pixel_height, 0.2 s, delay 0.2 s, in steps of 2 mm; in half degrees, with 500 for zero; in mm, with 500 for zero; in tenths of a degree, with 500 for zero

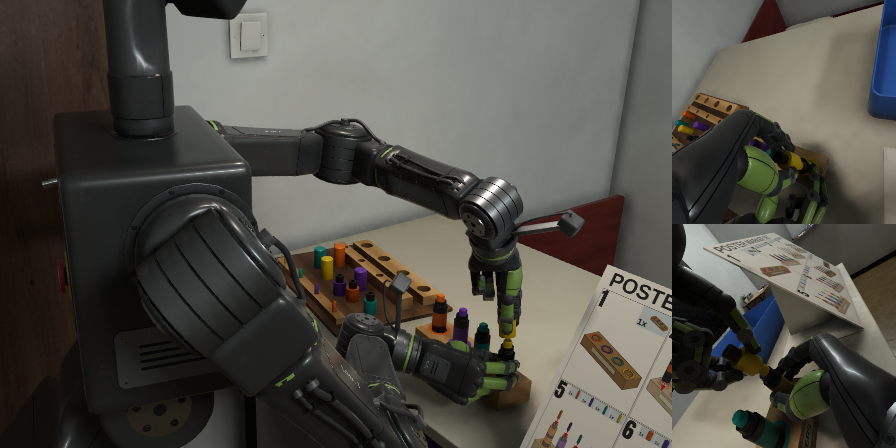R 264 583 939, 84 27 46, 48 0 -88, 17, tips 15 30 124, 23 62 126, 6 62 125, -10 43 56, -22 42 51. L 266 514 947, 9 99 -15, -26 -12 -96, 17, tips 15 -30 124, 24 -62 125, 6 -63 125, -10 -43 56, -22 -42 51. Base. Camera 1405, 1 36 93, 100 -2 0

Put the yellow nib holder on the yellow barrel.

R502363411500500500485t503530488i498483494m500485493r500500500l501499501 L506326441501500498485t503482494i498511496m500508497r500501500l501500501 B500500500
